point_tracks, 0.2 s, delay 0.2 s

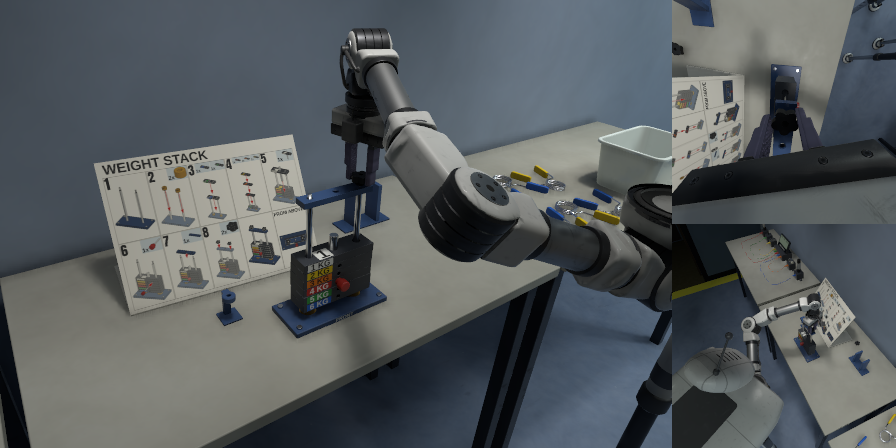R 46 -90 923, -3 86 51, 79 33 -51, 33. Base. Camera 652, 4 -87 -49
0: (363.6, 111.0, 0.862)
1: (348.1, 170.4, 0.936)
2: (371.5, 178.4, 0.909)
base: (0.000, 0.000, 0.000)

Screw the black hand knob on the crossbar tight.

0: (364.1, 111.5, 0.860)
1: (359.7, 173.1, 0.928)
2: (359.6, 177.6, 0.911)
